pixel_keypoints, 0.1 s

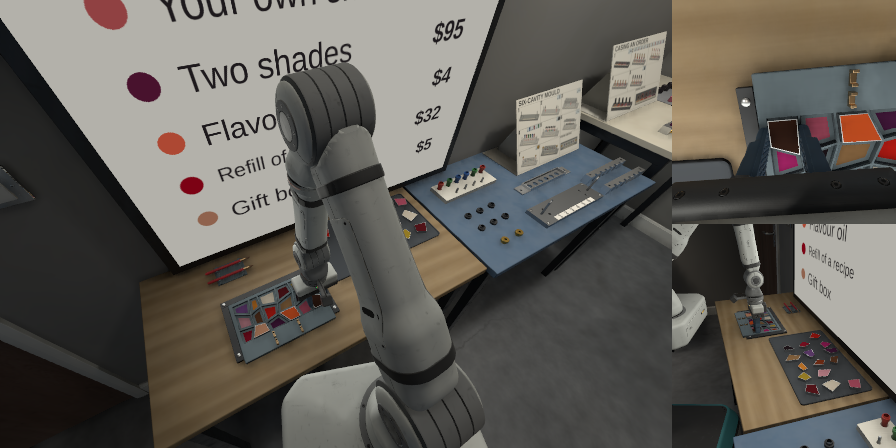R -55 213 817, 0 67 74, -88 35 -32, 32. Base. Camera 774, 0 -67 -74

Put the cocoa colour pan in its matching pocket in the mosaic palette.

R477576500490603502470617498
